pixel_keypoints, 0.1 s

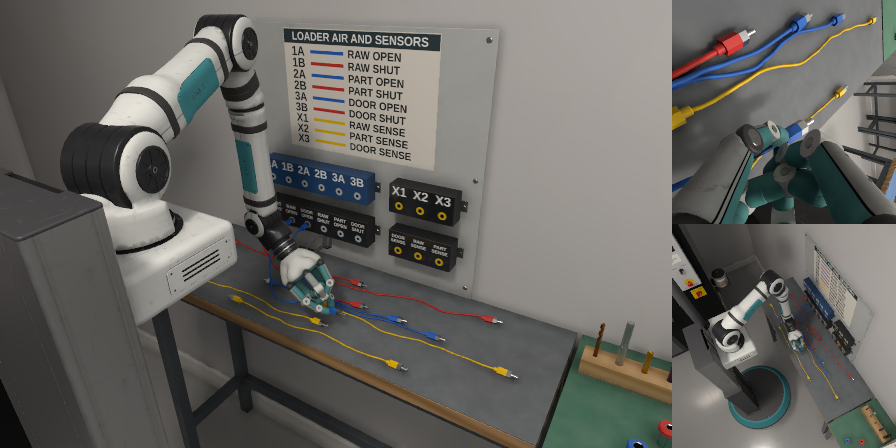R -18 189 1169, 61 79 -3, -36 24 -90, 14, tips 0 -7 146, -13 4 120, 15 22 108, -8 8 149, 20 7 92. Base. Camera 1646, -4 -89 -46

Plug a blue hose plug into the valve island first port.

R440548491475604497473609507t500511493i499500498m500500500r506485491l500500501 B500500500
